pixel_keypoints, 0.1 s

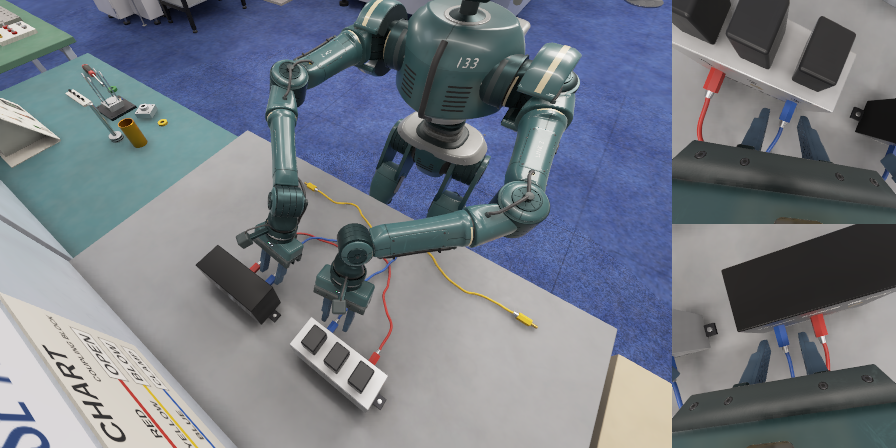R -155 117 728, -26 78 57, -76 -53 37, 40. L 0 209 658, -16 82 54, -90 -35 27, 40. Base. Camera 735, -3 -56 -83

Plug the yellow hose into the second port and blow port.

R445507486444575488428551491 L508572489488628483515640490 B500500500
